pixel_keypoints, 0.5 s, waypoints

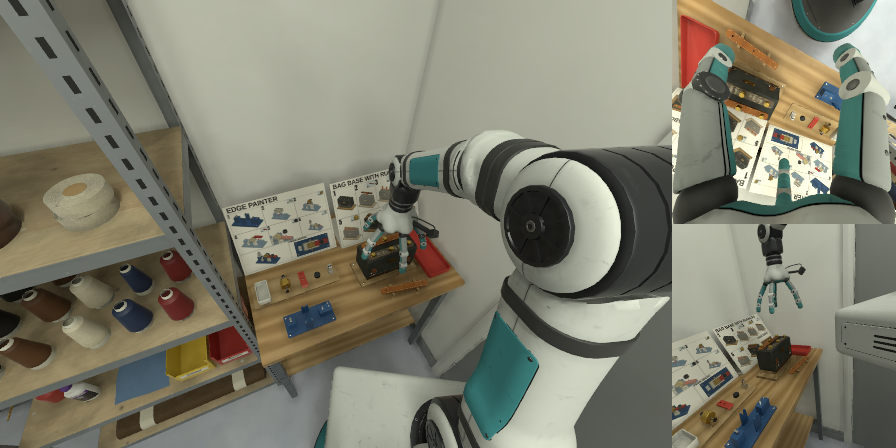R 159 53 766, 0 67 74, -99 -9 8, 158, tips 0 -90 147, 85 -28 147, 53 73 147, -53 73 147, -85 -28 147. Base. Camera 953, 0 -67 -75

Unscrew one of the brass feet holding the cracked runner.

R559482514582534501524516524t500506500i494502500m496495500r504495500l506502500 B500500500
